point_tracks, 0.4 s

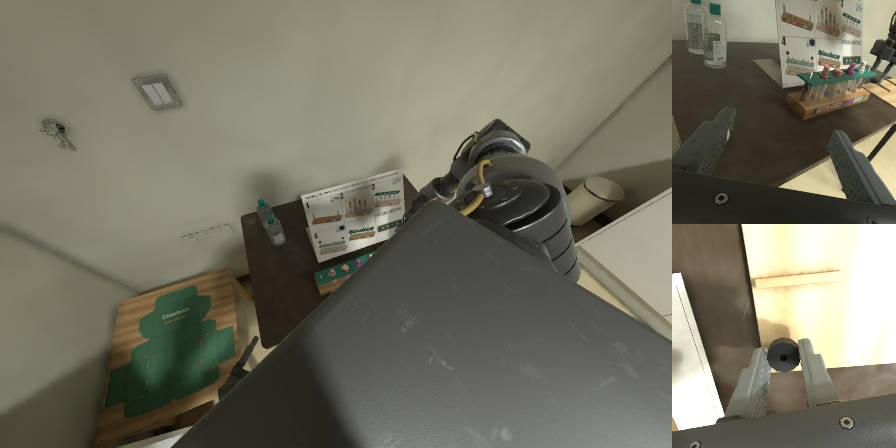R 282 103 936, 0 58 81, 48 71 -51, 26. L -187 347 632, 29 -63 72, 95 24 -18, 83. Base. Head -44 54. Camera 864, 0 -58 -81
0: (410.2, 231.7, 0.838)
1: (399.0, 243.4, 0.948)
2: (406.0, 251.9, 0.924)
10: (243.8, 396.1, 0.546)
11: (285.3, 352.0, 0.623)
12: (252.4, 339.7, 0.642)
base: (0.000, 0.000, 0.000)
head: (-0.771, 0.950)

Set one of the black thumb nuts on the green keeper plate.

0: (408.2, 228.0, 0.800)
1: (395.8, 243.7, 0.901)
2: (404.9, 246.4, 0.893)
10: (243.7, 396.4, 0.546)
11: (285.2, 352.2, 0.623)
12: (252.3, 339.9, 0.641)
head: (-0.768, 0.949)
